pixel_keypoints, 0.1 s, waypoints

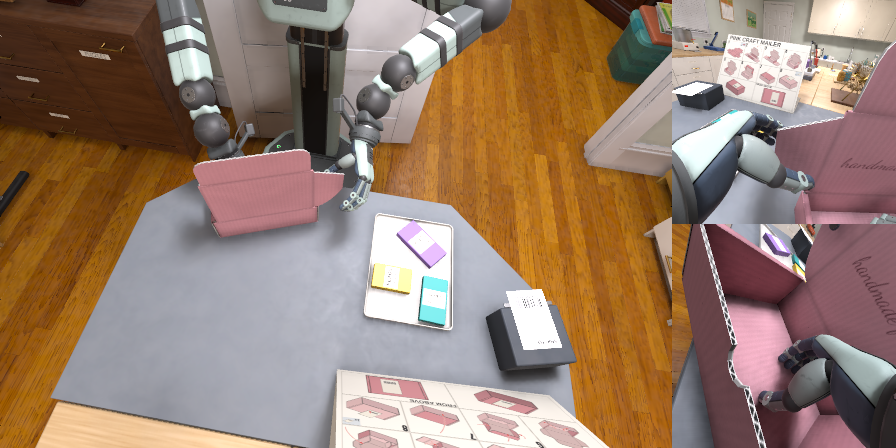R -190 -54 870, -5 47 88, 68 67 -31, 46, tips 13 9 104, 18 68 105, 4 68 105, -11 69 102. L -3 -66 738, -72 64 26, -54 -76 36, 66, tips 12 0 105, 18 -79 105, 3 -79 106, -11 -79 102. Base. Camera 765, 5 -47 -88

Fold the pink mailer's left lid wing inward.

R414427513412454513430483512t500500500i500502500m500503501r500500500 L539389502487432497509472502t500499500i500505500m500503500r500503500 B500500500
